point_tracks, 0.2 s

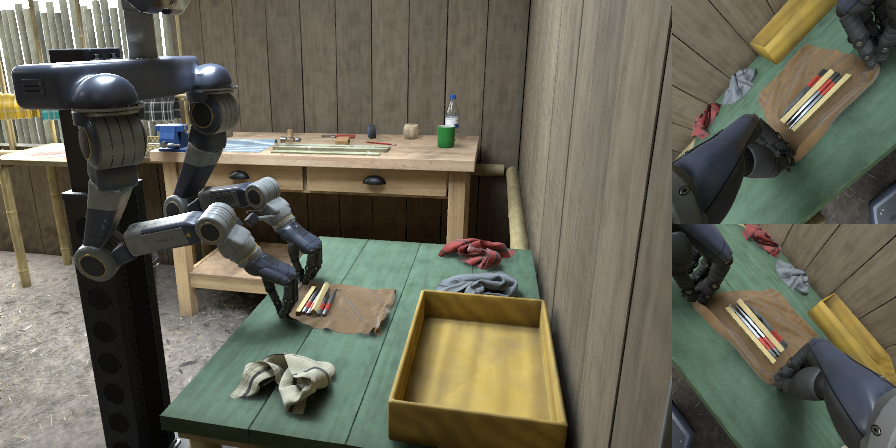R -117 182 1244, 6 95 31, 99 -8 6, 0, tips 13 44 125, 21 53 126, 4 48 126, -13 47 122, -28 49 109. L -77 134 1436, 4 95 30, -91 -9 41, 0, tips 16 -41 125, 22 -52 126, 4 -48 126, -13 -47 122, -28 -49 110. Base. Camera 580, -2 -95 -30
0: (275.8, 255.3, 1.206)
1: (276.0, 307.5, 1.243)
2: (285.3, 306.7, 1.244)
3: (0.013, 0.044, 0.125)
4: (0.021, 0.053, 0.126)
5: (0.004, 0.048, 0.126)
6: (-0.013, 0.047, 0.122)
7: (-0.028, 0.049, 0.109)
10: (301.3, 231.0, 1.400)
11: (300.6, 276.2, 1.440)
12: (307.7, 277.2, 1.432)
13: (0.016, -0.041, 0.125)
14: (0.022, -0.052, 0.126)
15: (0.004, -0.048, 0.126)
16: (-0.013, -0.047, 0.122)
17: (-0.028, -0.049, 0.110)
base: (0.000, 0.000, 0.000)

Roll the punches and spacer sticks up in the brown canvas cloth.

0: (275.8, 255.3, 1.206)
1: (276.1, 307.5, 1.243)
2: (285.3, 306.7, 1.244)
3: (0.018, 0.073, 0.112)
4: (0.019, 0.033, 0.118)
5: (0.005, 0.040, 0.122)
10: (301.5, 230.8, 1.400)
11: (300.8, 276.0, 1.440)
12: (307.9, 277.0, 1.432)
13: (0.018, -0.068, 0.114)
14: (0.020, -0.036, 0.119)
15: (0.005, -0.041, 0.122)
16: (-0.013, -0.048, 0.122)
